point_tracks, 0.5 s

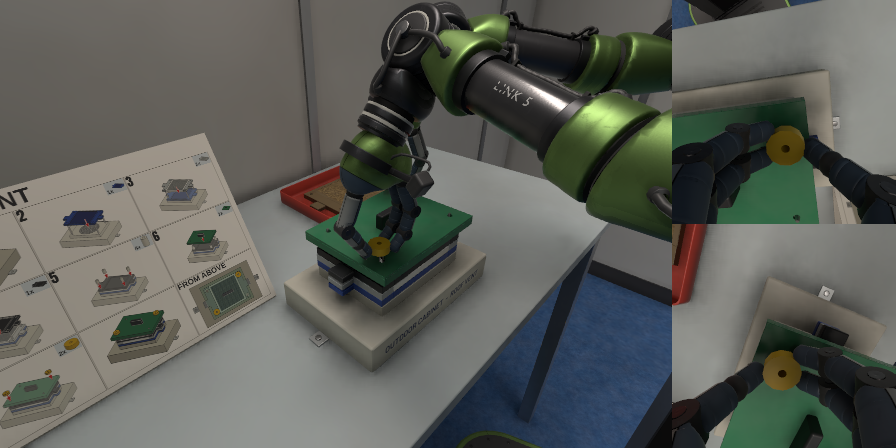R 105 -81 687, 10 86 51, 94 9 -34, 22, tips 0 -23 145, 12 16 146, -12 16 146. L 58 24 522, 10 83 54, -87 34 -36, 21, tips 0 22 145, 12 -16 147, -12 -15 147. Base. Camera 467, -4 -85 -53
0: (393.3, 108.3, 0.626)
1: (383.2, 176.4, 0.694)
2: (406.7, 177.7, 0.679)
3: (0.000, -0.023, 0.145)
4: (0.012, 0.016, 0.146)
5: (-0.012, 0.016, 0.146)
10: (374.5, 157.8, 0.456)
11: (365.6, 246.3, 0.514)
12: (390.9, 235.5, 0.529)
13: (0.000, 0.022, 0.145)
14: (0.012, -0.016, 0.147)
15: (-0.012, -0.015, 0.147)
base: (0.000, 0.000, 0.000)

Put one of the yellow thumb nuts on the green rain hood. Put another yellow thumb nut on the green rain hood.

0: (394.4, 117.3, 0.634)
1: (389.6, 183.9, 0.699)
2: (403.7, 185.7, 0.686)
3: (0.000, -0.016, 0.143)
4: (0.012, 0.010, 0.144)
5: (-0.012, 0.010, 0.144)
10: (375.7, 166.9, 0.466)
11: (371.4, 250.1, 0.528)
12: (388.6, 244.9, 0.534)
13: (0.000, 0.012, 0.142)
14: (0.012, -0.009, 0.144)
15: (-0.012, -0.006, 0.144)
